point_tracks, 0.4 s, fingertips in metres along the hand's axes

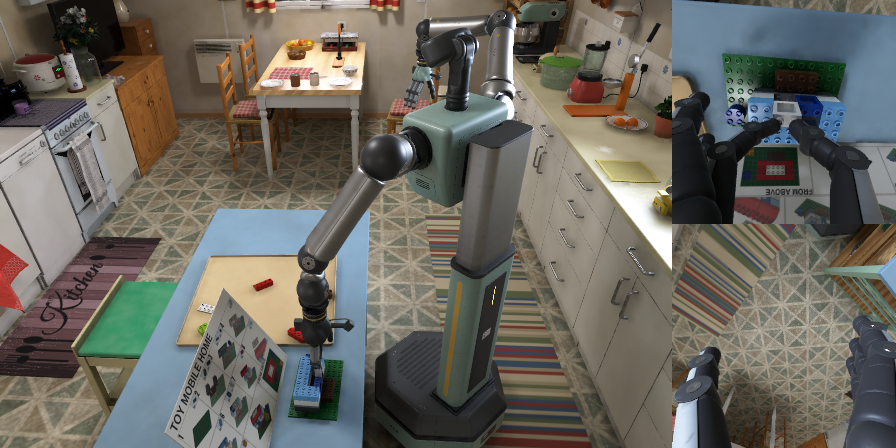R 365 -529 2048, 3 83 56, -76 38 -53, 126, tips 0 -75 145, 23 74 147, 0 74 147, -23 74 147. L -47 352 1261, 3 85 52, -10 52 -85, 8, tips 0 14 144, 23 -78 145, 0 -11 145, -23 -80 144. Base. Camera 1112, -3 -83 -56
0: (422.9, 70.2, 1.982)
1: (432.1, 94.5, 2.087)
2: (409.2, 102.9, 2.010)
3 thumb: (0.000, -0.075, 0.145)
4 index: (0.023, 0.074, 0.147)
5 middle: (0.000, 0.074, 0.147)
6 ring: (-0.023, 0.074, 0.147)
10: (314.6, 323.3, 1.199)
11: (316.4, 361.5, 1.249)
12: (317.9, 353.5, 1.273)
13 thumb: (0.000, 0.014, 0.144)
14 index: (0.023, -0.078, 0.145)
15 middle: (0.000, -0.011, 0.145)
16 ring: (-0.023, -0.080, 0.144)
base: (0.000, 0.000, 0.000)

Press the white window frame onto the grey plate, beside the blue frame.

10: (314.6, 326.3, 1.203)
11: (316.6, 362.9, 1.258)
12: (317.7, 357.1, 1.275)
13 thumb: (0.000, 0.006, 0.141)
14 index: (0.023, -0.078, 0.144)
15 middle: (0.000, 0.001, 0.140)
